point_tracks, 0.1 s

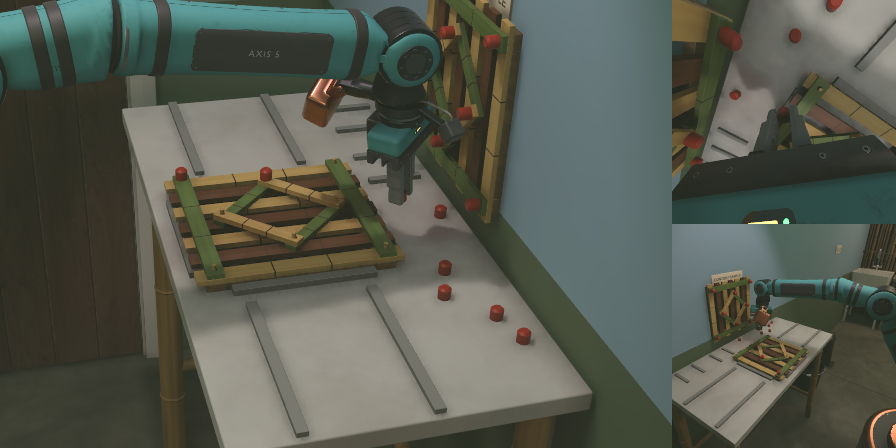R 90 -47 1556, 3 79 61, -49 54 -68, 16. Camera 853, 4 -85 -52
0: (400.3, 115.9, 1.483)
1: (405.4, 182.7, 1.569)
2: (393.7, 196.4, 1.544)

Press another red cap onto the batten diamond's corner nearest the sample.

0: (363.7, 101.1, 1.517)
1: (365.2, 173.2, 1.592)
2: (358.5, 179.6, 1.577)
